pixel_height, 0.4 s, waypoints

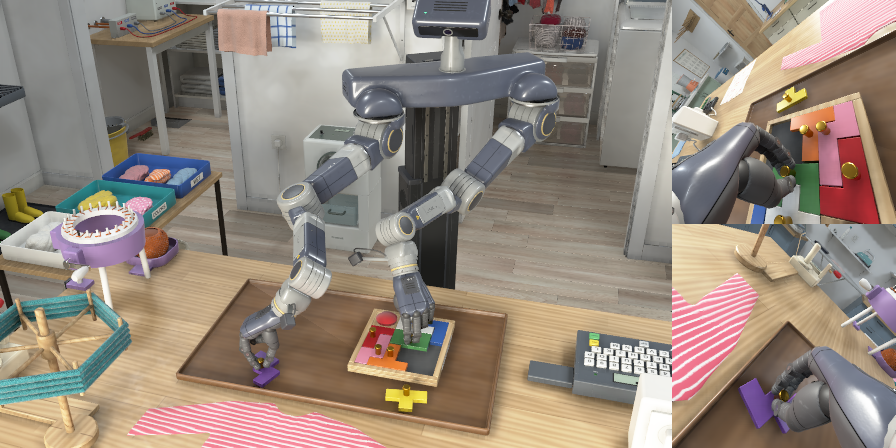R -190 969 1244, 0 100 0, -99 0 14, 4, tips 15 36 124, 24 53 125, 6 56 125, -10 40 59, -21 40 54. L 133 958 1308, 8 100 -1, -20 3 98, 4, tips 14 -36 124, 23 -56 125, 7 -54 125, -10 -43 56, -22 -42 51. Base. Camera 999, -1 46 89, 100 3 0

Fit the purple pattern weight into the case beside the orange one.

R259353049500500500496t501511497i499496498m500494497r500501499l500501498 L408334042500500500496t501498499i500502500m500503499r500500500l500500500 B500500500
